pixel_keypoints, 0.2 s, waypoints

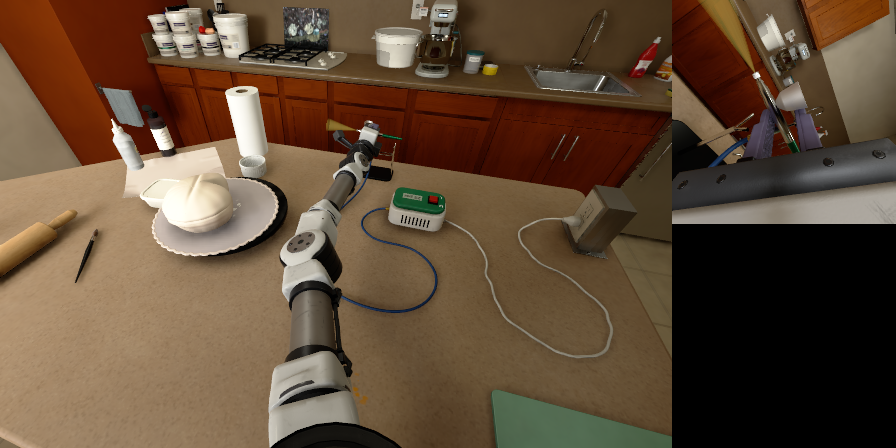R 120 -297 941, 32 -64 70, 21 -67 -71, 25. Base. Head 0 42. Camera 1478, 0 -74 -67

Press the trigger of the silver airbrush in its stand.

R523379491532361487535346494 B500500500
